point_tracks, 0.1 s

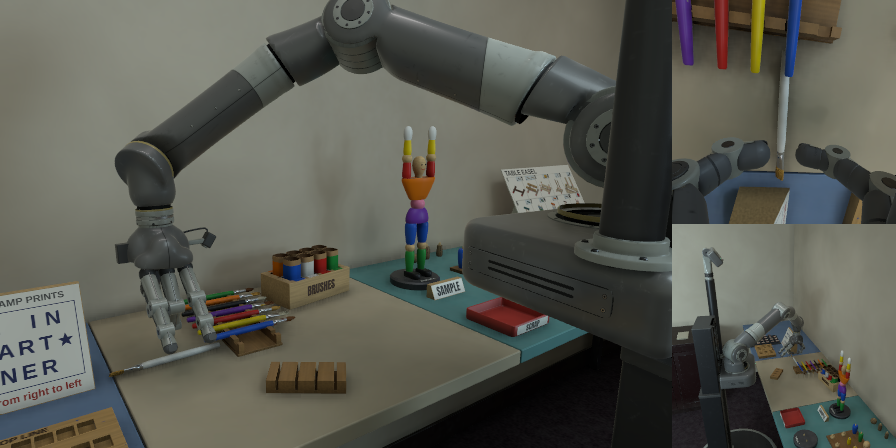R -294 174 817, 3 99 16, 60 11 -79, 23, tips 0 -25 158, 30 125 157, 0 21 160, -30 125 157. Base. Camera 403, 0 -98 -20
0: (157.8, 256.1, 0.798)
1: (160.1, 320.8, 0.834)
2: (168.0, 327.7, 0.800)
3: (0.000, -0.025, 0.158)
4: (0.030, 0.125, 0.157)
5: (0.000, 0.021, 0.160)
6: (-0.030, 0.125, 0.157)
base: (0.000, 0.000, 0.000)

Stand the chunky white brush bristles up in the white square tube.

0: (158.9, 260.2, 0.800)
1: (161.2, 324.6, 0.836)
2: (169.0, 331.7, 0.802)
3: (0.000, -0.025, 0.157)
5: (0.000, 0.022, 0.160)
6: (-0.030, 0.124, 0.157)
